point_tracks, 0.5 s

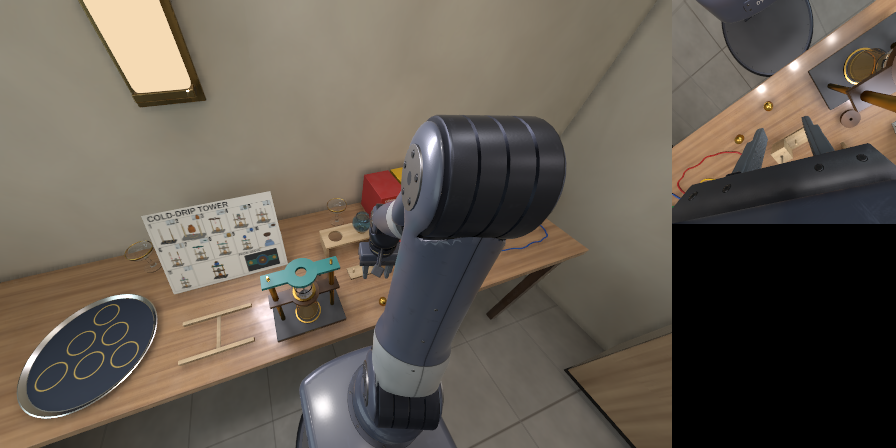R 117 147 692, -1 70 71, -100 1 -2, 52. Base. Camera 803, 0 -69 -72
0: (380.6, 247.1, 0.607)
1: (387.0, 272.6, 0.693)
2: (362.6, 273.0, 0.692)
base: (0.000, 0.000, 0.000)

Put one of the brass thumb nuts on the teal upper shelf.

0: (388.3, 270.1, 0.693)
1: (392.3, 287.5, 0.786)
2: (372.2, 292.9, 0.772)
